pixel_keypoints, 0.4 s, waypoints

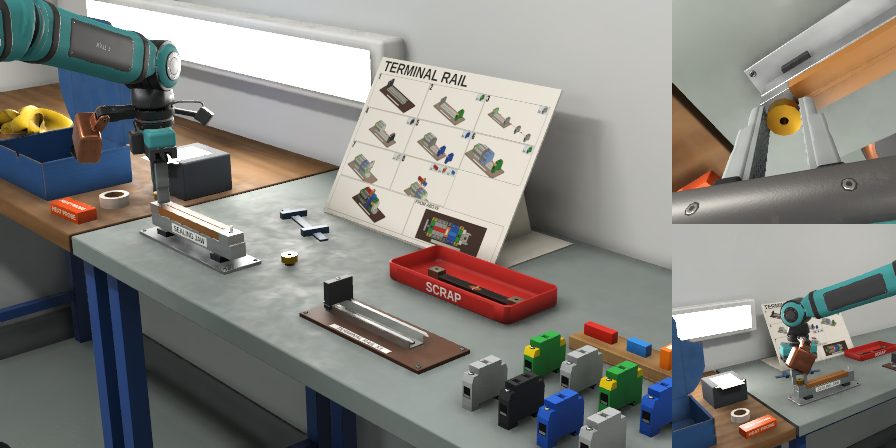R -302 -53 1935, 3 95 32, 33 29 -90, 26. Camera 635, -3 -95 -32

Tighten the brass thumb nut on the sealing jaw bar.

R320352500326449494326455506
